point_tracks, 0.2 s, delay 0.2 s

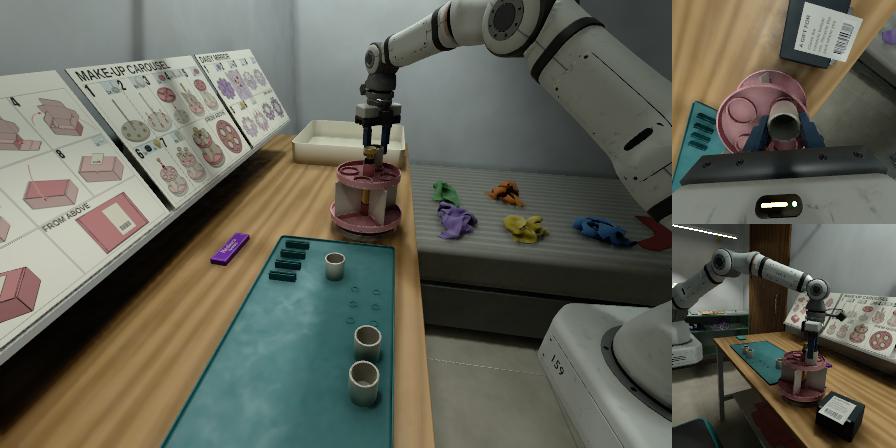R 107 -199 913, -2 87 50, 90 -20 39, 42. Camera 483, 2 -87 -50
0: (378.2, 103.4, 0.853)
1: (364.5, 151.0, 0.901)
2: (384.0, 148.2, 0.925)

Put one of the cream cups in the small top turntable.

0: (378.2, 106.7, 0.858)
1: (366.2, 153.7, 0.907)
2: (382.6, 151.4, 0.928)
